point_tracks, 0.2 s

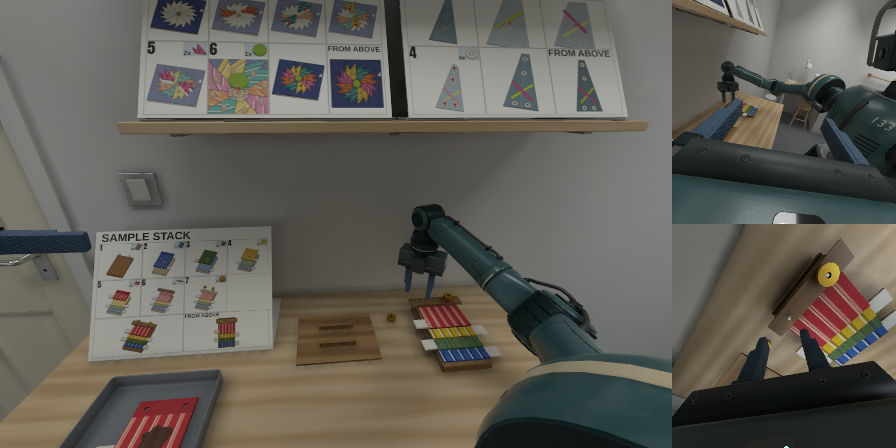R 221 178 701, 0 93 38, 85 20 -49, 44. L -256 40 211, 98 -1 20, 19 36 -91, 110. Base. Camera 534, 0 -92 -39
0: (422.6, 249.5, 0.656)
1: (405.4, 285.4, 0.717)
2: (429.3, 293.1, 0.686)
10: (-186.9, 280.9, 0.187)
11: (-84.6, 332.5, 0.151)
12: (75.8, 239.2, 0.270)
base: (0.000, 0.000, 0.000)

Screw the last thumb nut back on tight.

0: (408.1, 251.2, 0.653)
1: (391.3, 289.5, 0.704)
2: (416.0, 292.8, 0.690)
10: (-187.1, 280.6, 0.187)
11: (-84.7, 332.2, 0.151)
12: (75.7, 239.0, 0.270)
